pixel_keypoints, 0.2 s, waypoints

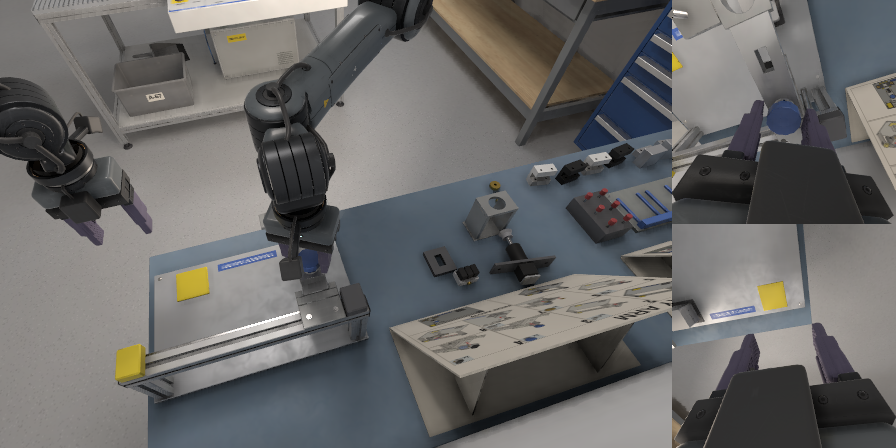R -335 7 558, 2 58 82, -96 24 -14, 63. L -44 56 575, 2 57 82, 97 19 -15, 46. Base. Camera 1500, -2 -57 -82

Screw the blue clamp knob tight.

R238426500314495501256516499 L465485500488556502456545498 B500500500
